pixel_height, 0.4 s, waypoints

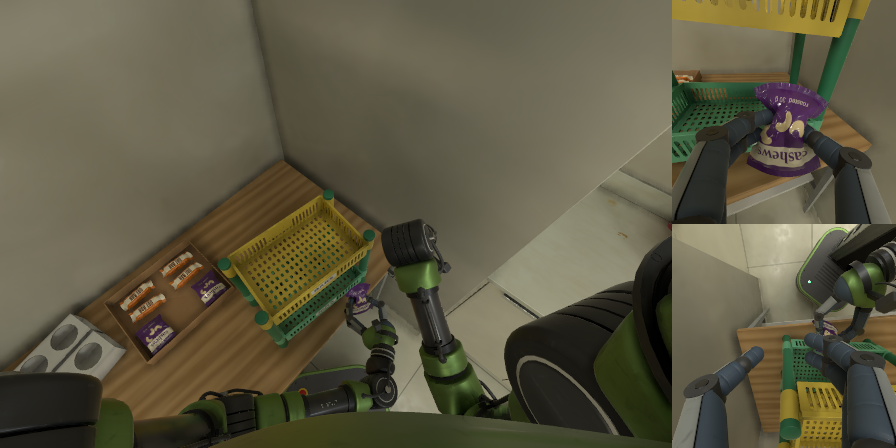R 174 703 295, 0 100 0, -67 0 -74, 44, tips 0 -31 146, 12 30 146, -12 30 147. L 66 859 249, -41 24 88, 90 0 43, 28, tips 0 20 146, 12 -21 147, -12 -30 147. Base. Camera 1021, 0 86 51, 100 0 0

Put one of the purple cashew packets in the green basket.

R405264318500500500501t500499500i500500500m500500500 L328272158529492515496t500498499i500502499m500502500 B500500500
